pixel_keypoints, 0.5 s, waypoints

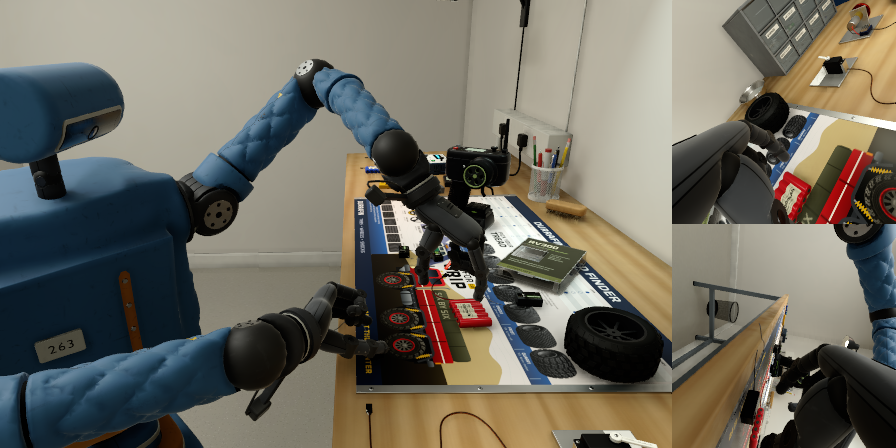R 51 152 661, 87 28 40, -20 -53 82, 28, tips 17 15 124, 26 77 125, 6 44 75, -13 41 67. L 181 92 717, 3 93 37, -88 -15 44, 48, tips 17 -2 123, 28 -90 125, 6 -44 74, -13 -40 67. Camera 1333, -3 -93 -37

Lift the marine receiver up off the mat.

R459630500539672503531639498t500500500i500499499m500500500r500500500 L635486534610592507648587558t500500500i500500500m500500500r500500500
